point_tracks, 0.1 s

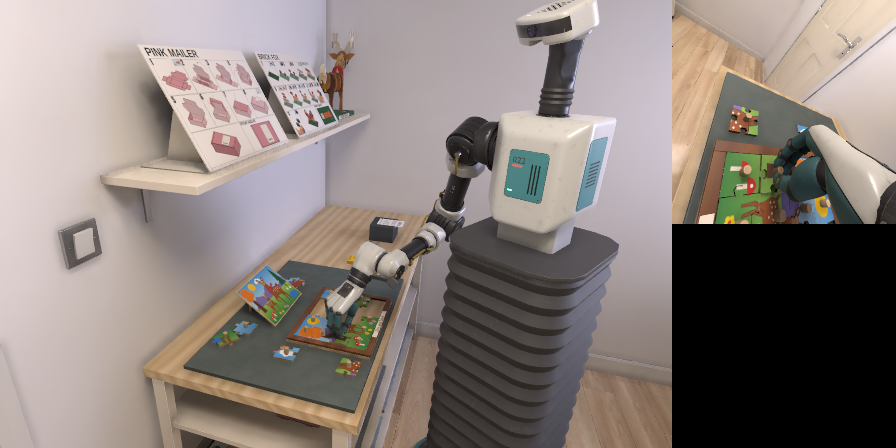R 15 297 1159, -8 92 37, -74 20 -64, 4, tips 15 36 124, 23 56 125, 6 54 125, -10 42 60, -21 40 54. Base. Camera 742, 1 -93 -36
0: (344.3, 292.8, 1.115)
1: (343.6, 328.6, 1.167)
2: (337.3, 331.7, 1.152)
3: (0.015, 0.036, 0.124)
4: (0.023, 0.056, 0.125)
5: (0.006, 0.054, 0.125)
6: (-0.010, 0.042, 0.060)
7: (-0.021, 0.040, 0.054)
base: (0.000, 0.000, 0.000)

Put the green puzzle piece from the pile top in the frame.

0: (343.3, 292.9, 1.115)
1: (342.7, 329.0, 1.166)
2: (337.4, 331.7, 1.153)
3: (0.016, 0.042, 0.123)
4: (0.022, 0.052, 0.124)
5: (0.006, 0.053, 0.125)
7: (-0.021, 0.040, 0.055)
